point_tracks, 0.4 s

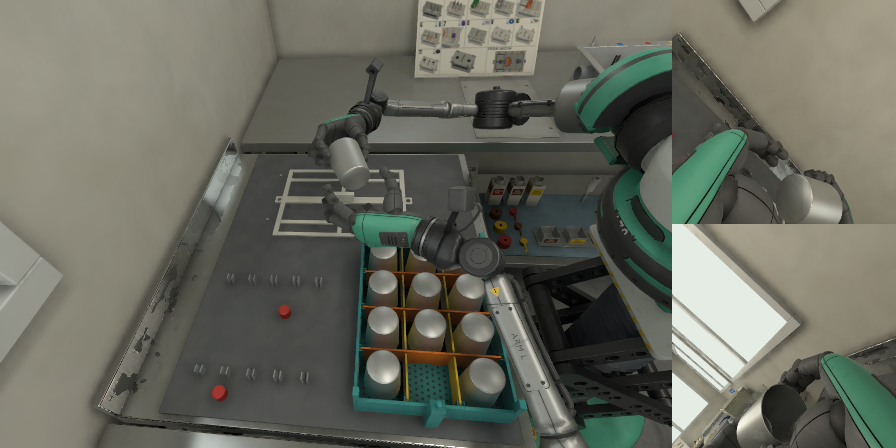R 16 -119 611, 18 72 -67, -98 8 -17, 50, tips 14 13 124, 24 78 125, 7 79 125, -10 42 56, -22 42 51. L 35 -65 561, -27 -71 65, 93 -36 0, 80, tips 15 1 125, 23 -94 126, 6 -95 126, -10 -40 66, -21 -39 60. Base. Camera 624, -7 -66 -74
0: (332.0, 119.9, 0.691)
1: (363.1, 154.4, 0.617)
2: (324.2, 156.4, 0.605)
3: (0.014, 0.013, 0.124)
4: (0.024, 0.078, 0.125)
5: (0.007, 0.079, 0.125)
6: (-0.010, 0.042, 0.056)
7: (-0.022, 0.042, 0.051)
10: (383.1, 237.4, 0.483)
11: (385.5, 171.8, 0.561)
12: (327.6, 193.9, 0.561)
13: (0.015, 0.001, 0.125)
14: (0.023, -0.094, 0.126)
15: (0.006, -0.095, 0.126)
16: (-0.010, -0.040, 0.066)
17: (-0.021, -0.039, 0.060)
base: (0.000, 0.000, 0.000)

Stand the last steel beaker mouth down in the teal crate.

0: (332.3, 120.2, 0.692)
1: (359.2, 154.9, 0.616)
2: (328.4, 156.3, 0.606)
3: (0.017, 0.036, 0.121)
4: (0.023, 0.066, 0.123)
5: (0.006, 0.067, 0.122)
6: (-0.010, 0.043, 0.056)
7: (-0.021, 0.041, 0.051)
10: (382.6, 236.0, 0.487)
11: (383.3, 171.2, 0.564)
12: (329.3, 192.0, 0.565)
13: (0.015, -0.004, 0.125)
14: (0.023, -0.090, 0.126)
15: (0.006, -0.090, 0.126)
16: (-0.010, -0.041, 0.066)
